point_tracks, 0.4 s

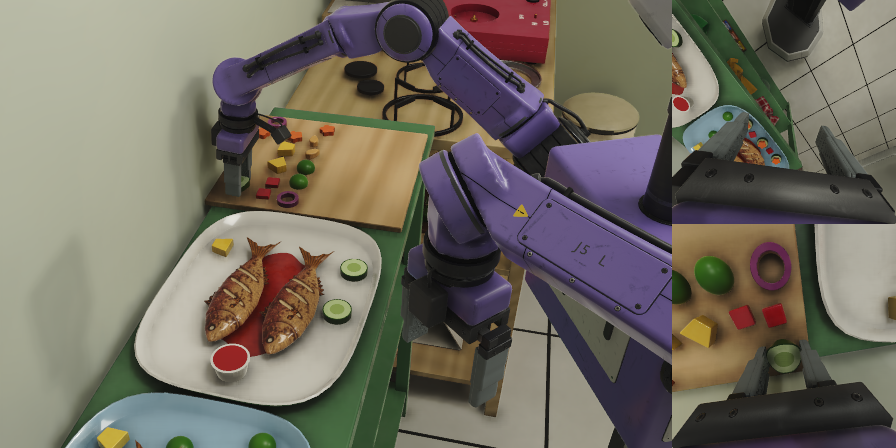R -184 -80 1432, -8 78 62, -25 59 -77, 43. L 114 136 774, 0 80 60, 56 50 -66, 94. Base. Camera 844, 0 -79 -61
0: (237.2, 125.3, 1.357)
1: (243.0, 171.3, 1.456)
2: (231.4, 189.6, 1.407)
10: (458.2, 266.8, 0.702)
11: (485.5, 393.3, 0.737)
12: (411.9, 323.9, 0.812)
base: (0.000, 0.000, 0.000)

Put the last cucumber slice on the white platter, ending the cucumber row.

0: (247.4, 128.6, 1.275)
1: (252.8, 177.1, 1.374)
2: (240.9, 196.7, 1.325)
10: (458.7, 267.1, 0.702)
11: (485.9, 393.5, 0.736)
12: (412.3, 324.1, 0.812)
